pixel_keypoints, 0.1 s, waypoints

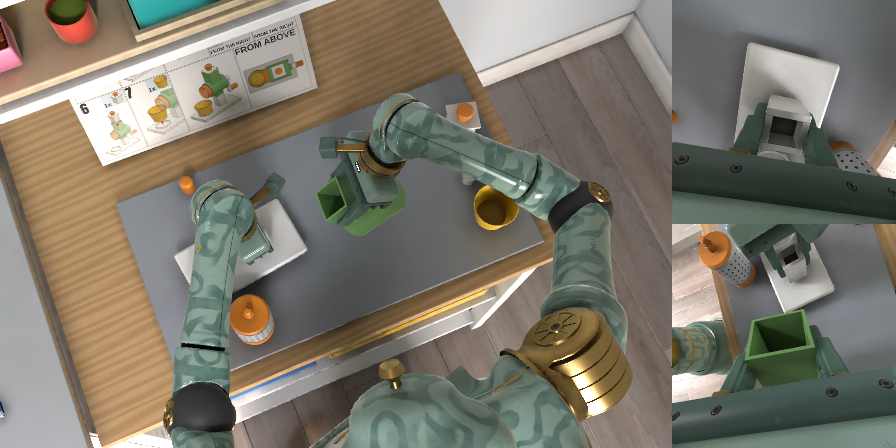R 5 -33 1313, -44 49 75, -33 -87 37, 52. L -134 22 1408, 15 19 97, 51 83 -24, 38. Base. Camera 2292, 0 -29 -96

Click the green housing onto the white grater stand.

R538406499509493501496443498 L407505518427532519421517513 B500500500
